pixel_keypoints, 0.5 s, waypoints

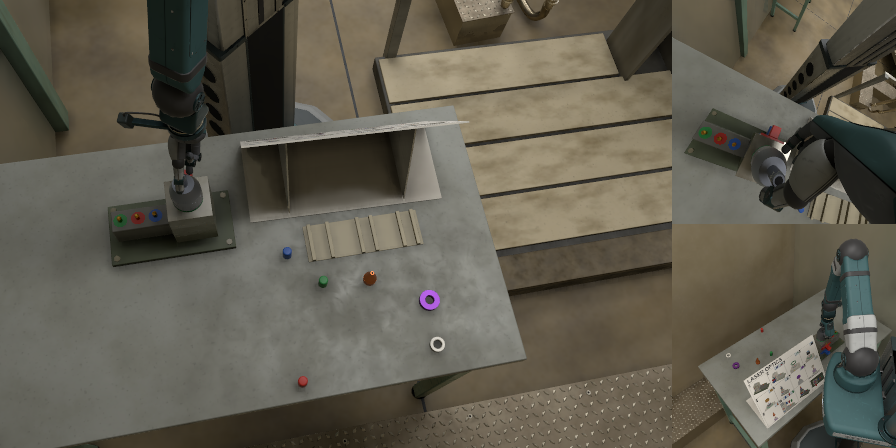R -275 -86 1185, -14 84 52, 5 -52 85, 37, tips 15 11 124, 15 83 125, 7 43 73. Base. Camera 1296, 8 -36 -93

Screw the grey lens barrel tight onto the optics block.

R306355487351437500336424497t500500500i500500500m500500500 B500500500
